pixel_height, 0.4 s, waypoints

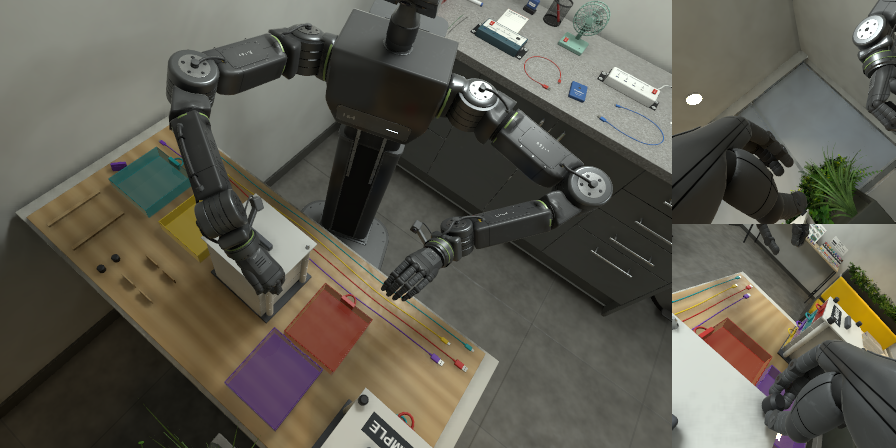R -31 785 317, 0 100 0, 79 1 -62, 9, tips 12 26 104, 20 49 106, 5 46 105, -8 35 47, -18 35 43. L 206 729 295, -64 50 -58, 37 86 34, 26, tips 13 -20 104, 17 -59 105, 3 -58 105, -10 -59 102, -23 -61 92. Base. Camera 1010, 12 85 51, 99 -14 0

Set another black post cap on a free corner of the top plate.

R268282220500500500491t502512496i498491497m501498499r500500500l500500499 L388287281500500500501t500500500l500500500 B500500500
